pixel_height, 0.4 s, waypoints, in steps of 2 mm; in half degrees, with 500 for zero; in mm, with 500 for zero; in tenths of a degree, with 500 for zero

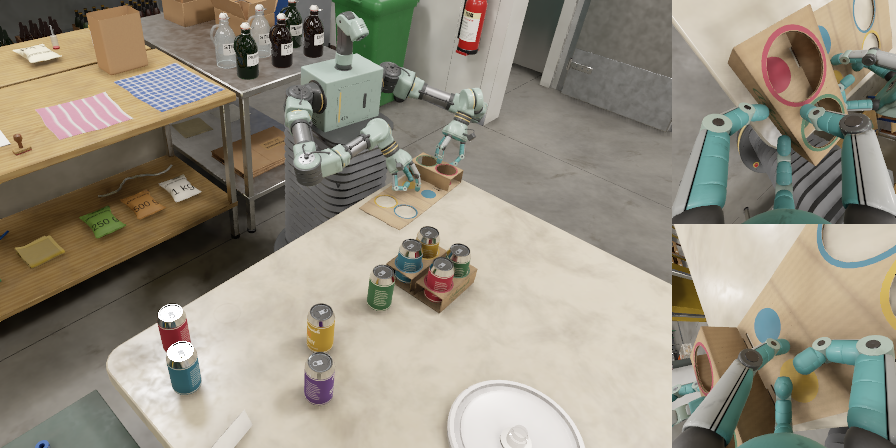R 333 1078 1561, 61 73 -31, -65 68 33, 10, tips 0 -1 147, 16 10 108, -17 9 108. L 440 1040 1684, -35 83 -43, -54 -55 -63, 41, tips 0 29 147, 25 -14 147, -25 -14 146. Base. Camera 2012, 3 63 78, 100 -5 0

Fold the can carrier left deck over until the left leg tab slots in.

R414191459502500504510t500516490i500500500m500500500 L442160486499500502497t500495499i500500500m500500500 B500500500
